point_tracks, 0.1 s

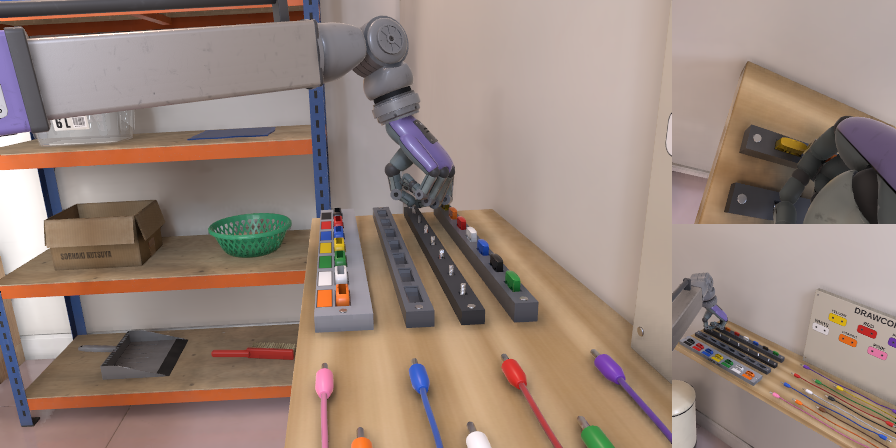R 109 -18 754, -25 90 37, 89 36 -27, 0, tips 17 40 103, 20 53 102, 6 34 79, -8 30 71, -17 31 64. Base. Camera 212, -5 -96 -28
0: (437.8, 130.2, 0.710)
1: (404.6, 208.0, 0.757)
2: (417.6, 212.9, 0.751)
3: (0.017, 0.040, 0.103)
4: (0.020, 0.053, 0.102)
5: (0.006, 0.034, 0.079)
6: (-0.008, 0.030, 0.071)
7: (-0.017, 0.031, 0.064)
base: (0.000, 0.000, 0.000)

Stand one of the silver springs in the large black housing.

0: (437.7, 127.5, 0.709)
1: (404.5, 205.6, 0.756)
2: (417.5, 210.4, 0.751)
3: (0.018, 0.042, 0.102)
4: (0.019, 0.053, 0.102)
6: (-0.008, 0.030, 0.070)
7: (-0.017, 0.032, 0.065)
